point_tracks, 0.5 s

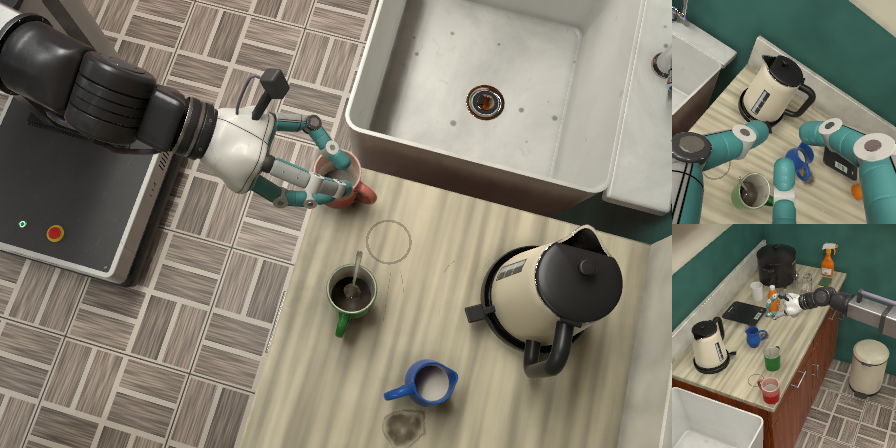R -3 -49 703, 87 29 40, -20 95 -25, 28, tips 0 -23 147, 19 11 146, -19 11 146. Camera 1074, -1 -25 -97
0: (232.5, 142.7, 0.655)
1: (337.2, 159.5, 0.709)
2: (328.3, 199.8, 0.697)
3: (0.000, -0.023, 0.147)
4: (0.019, 0.011, 0.146)
5: (-0.019, 0.011, 0.146)

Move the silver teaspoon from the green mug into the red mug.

0: (241.6, 161.7, 0.710)
1: (338.1, 175.7, 0.764)
2: (329.9, 213.5, 0.752)
3: (0.000, -0.023, 0.146)
4: (0.019, 0.012, 0.146)
